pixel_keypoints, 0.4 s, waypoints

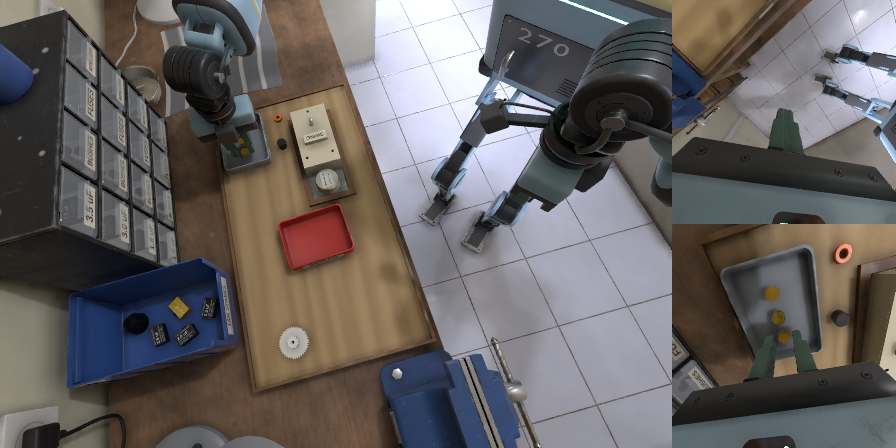R -200 -161 715, 9 36 93, 96 -26 1, 25. L 260 -42 468, 9 35 93, 58 -78 24, 0. Base. Camera 1532, -9 -34 -93

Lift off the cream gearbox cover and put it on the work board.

R381324482395386485415377485 L732380500688444501680464499 B500500500
